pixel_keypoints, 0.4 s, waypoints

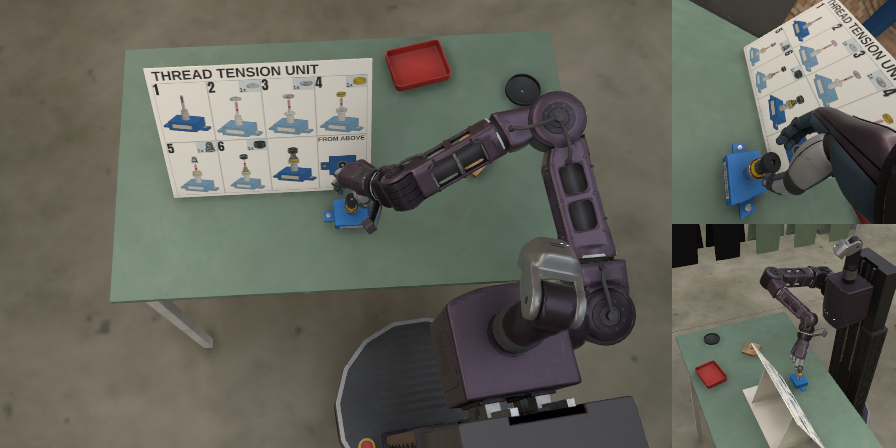R 31 -55 1254, -1 32 95, -75 -63 21, 37, tips 13 14 105, 20 63 105, 5 64 105, -9 34 55, -18 32 50. Base. Camera 1278, 0 -33 -94

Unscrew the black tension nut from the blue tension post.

R517426514524473513505449512t500503500i500499500m500497500r500500500l501500500 B500500500
